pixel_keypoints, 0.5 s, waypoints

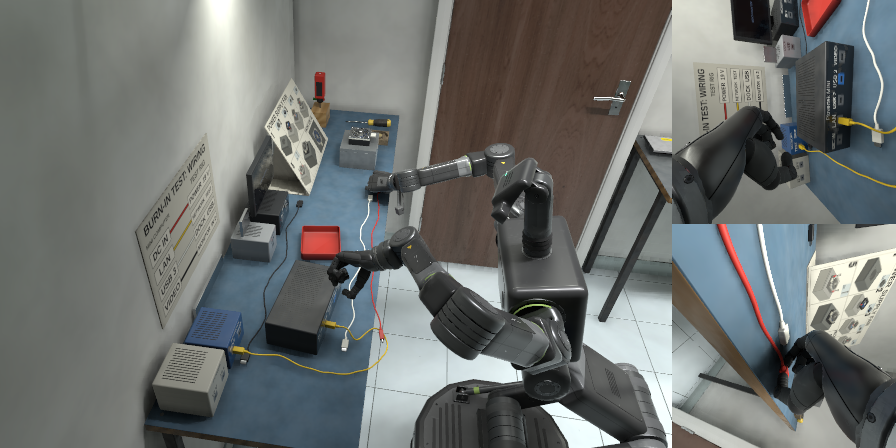R 160 -126 1955, 11 9 99, -98 -13 12, 1, tips 17 34 106, 18 58 108, 7 43 74, -10 40 66, -21 39 60. L 2 163 1273, -55 82 13, 60 50 -63, 11, tips 18 -28 106, 17 -66 108, 6 -44 74, -10 -40 66, -22 -39 59. Base. Camera 1112, 2 -78 -62

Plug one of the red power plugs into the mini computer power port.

R541440500544449501541449500t503520488i505480487m500500494r500500495l501501495 L528537498505604497495591500t499503500i500498500m500500500r500500500l500500500 B500500500
